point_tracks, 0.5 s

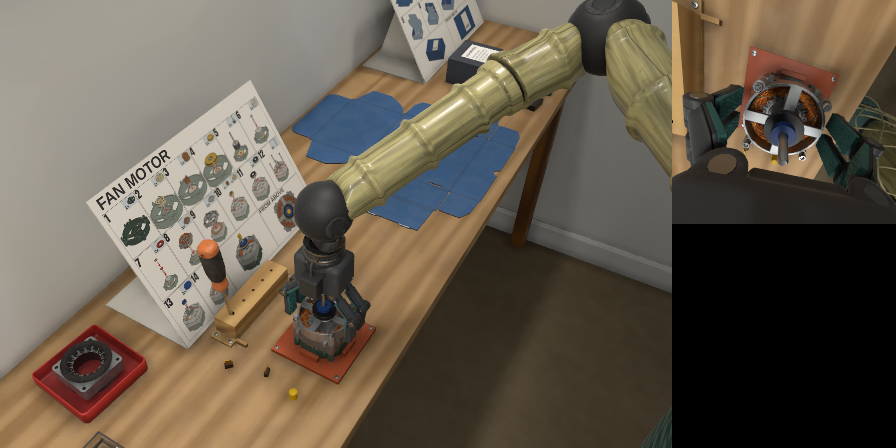R -19 153 1099, -1 74 67, 86 35 -38, 101. Camera 921, 0 -74 -68
0: (323.3, 264.5, 1.018)
1: (293.1, 300.8, 1.122)
2: (355.3, 330.0, 1.076)

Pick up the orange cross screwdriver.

0: (323.4, 255.0, 1.005)
1: (292.8, 292.6, 1.108)
2: (355.8, 321.9, 1.062)
